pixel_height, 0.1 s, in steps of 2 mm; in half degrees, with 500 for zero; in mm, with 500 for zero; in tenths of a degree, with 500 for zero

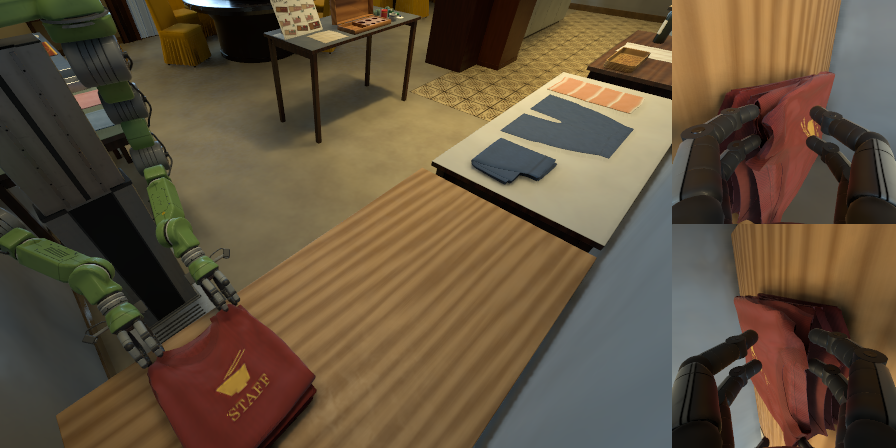R -466 787 325, 61 52 -59, -38 85 36, 52, tips 19 -34 147, 18 34 147, -18 34 147, -18 -34 147. L -311 788 471, 61 53 -59, 38 -85 -37, 52, tips 19 34 146, 18 -34 147, -18 -34 146, -18 34 147. Base. Camera 1694, -1 71 70, 100 2 0

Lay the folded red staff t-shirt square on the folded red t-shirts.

R150354454499500500501t500499500i500501500m500501500r500500500 L226301454499500499502t500500500i500499500m500499500r500501500 B500500500
